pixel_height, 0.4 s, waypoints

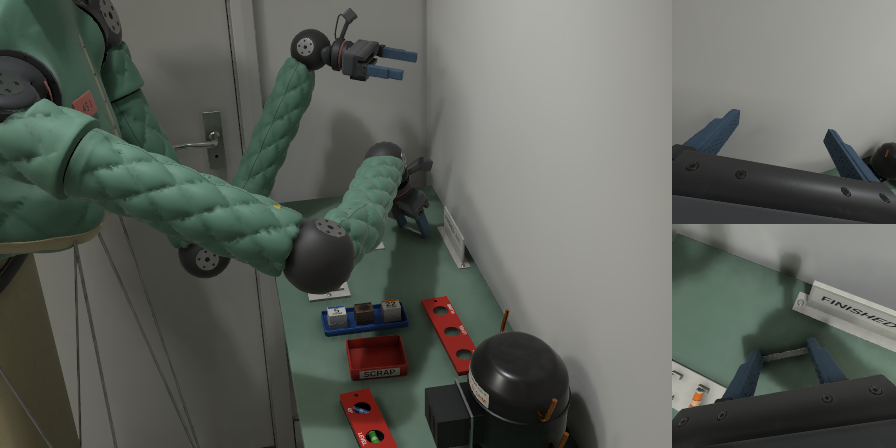R 126 966 1697, 30 91 29, 70 0 -71, 59. L 113 612 1757, 94 11 -31, -31 -3 -95, 110. Camera 986, -2 49 87, 100 5 0

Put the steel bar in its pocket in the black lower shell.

R406216050500499500490 L404064374500500500500
